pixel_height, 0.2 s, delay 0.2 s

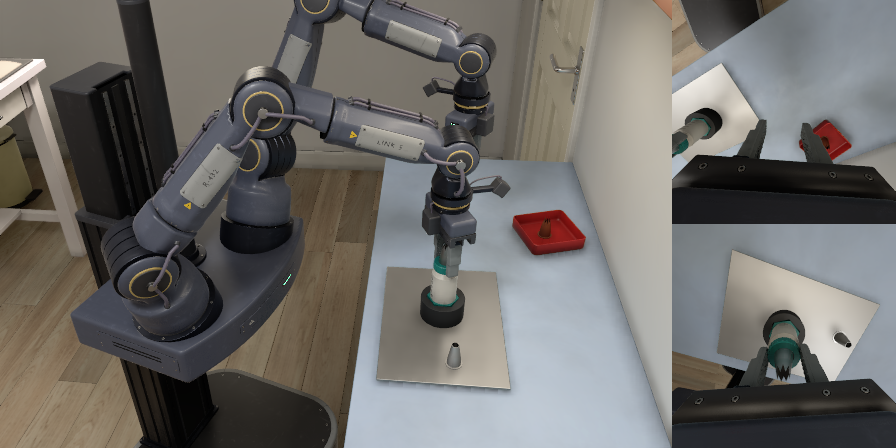R 175 712 916, 0 100 0, 28 0 -96, 41. L 243 641 1148, 0 100 -1, 64 1 77, 46. Base. Camera 843, -2 56 83, 100 3 0

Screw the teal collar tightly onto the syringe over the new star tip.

R445261131500460500511 B500500500
